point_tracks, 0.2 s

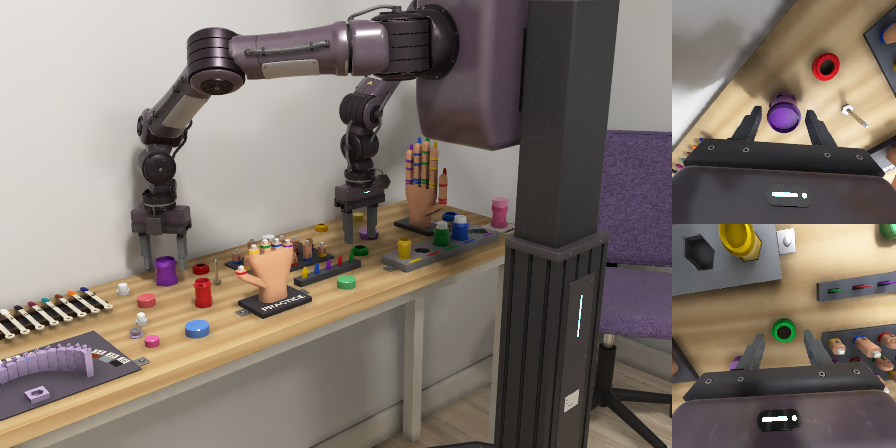R 55 25 1701, 2 95 31, -79 20 -58, 56. L -354 81 1549, 1 95 32, 99 3 -13, 63. Base. Camera 1364, -1 -95 -31
0: (358.8, 183.1, 1.663)
1: (371.8, 230.5, 1.723)
2: (346.1, 237.6, 1.678)
10: (159.3, 206.9, 1.511)
11: (183.5, 263.0, 1.543)
12: (145.1, 261.4, 1.554)
base: (0.000, 0.000, 0.000)

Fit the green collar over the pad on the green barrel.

0: (359.0, 187.1, 1.666)
1: (371.8, 234.3, 1.725)
2: (346.1, 241.5, 1.681)
10: (159.3, 206.9, 1.511)
11: (183.5, 263.1, 1.543)
12: (145.1, 261.5, 1.554)
